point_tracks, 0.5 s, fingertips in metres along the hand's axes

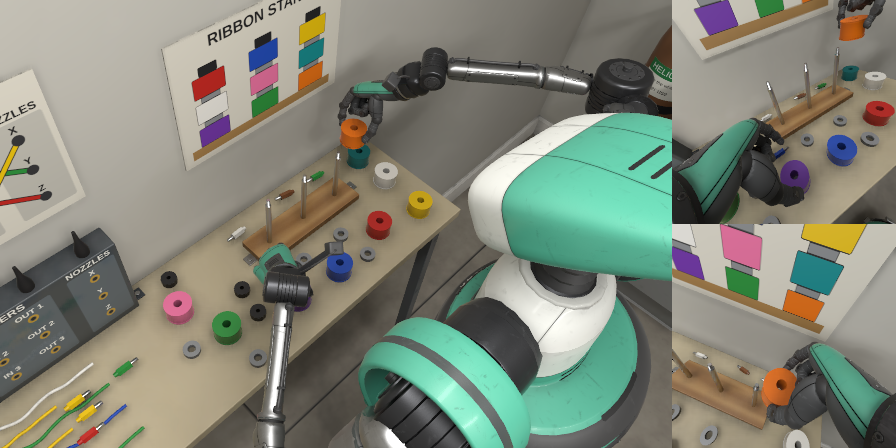R 39 -202 1258, -32 76 57, -71 -59 39, 34, tips 15 13 124, 15 79 125, 6 45 64, -10 42 57, -22 41 52. L -77 100 1156, 24 40 88, 55 69 -47, 48, tips 15 -4 125, 15 -89 126, 6 -44 74, -10 -40 66, -21 -39 60. Base. Camera 1081, 7 -60 -80
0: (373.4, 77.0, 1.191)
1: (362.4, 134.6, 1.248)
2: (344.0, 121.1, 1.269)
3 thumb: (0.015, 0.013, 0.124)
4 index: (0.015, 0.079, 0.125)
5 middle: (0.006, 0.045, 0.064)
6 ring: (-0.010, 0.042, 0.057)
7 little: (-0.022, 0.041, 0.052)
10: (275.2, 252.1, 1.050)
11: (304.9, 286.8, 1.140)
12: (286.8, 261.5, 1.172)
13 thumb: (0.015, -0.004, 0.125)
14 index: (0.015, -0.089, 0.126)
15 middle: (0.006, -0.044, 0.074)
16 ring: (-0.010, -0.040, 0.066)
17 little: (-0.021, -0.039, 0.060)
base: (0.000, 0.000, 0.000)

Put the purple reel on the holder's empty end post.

0: (358.1, 91.5, 1.186)
1: (345.3, 146.7, 1.247)
2: (332.1, 136.8, 1.262)
3 thumb: (0.016, 0.021, 0.123)
4 index: (0.016, 0.071, 0.124)
7 little: (-0.021, 0.041, 0.052)
10: (275.1, 252.1, 1.050)
11: (304.8, 286.9, 1.140)
12: (286.7, 261.5, 1.172)
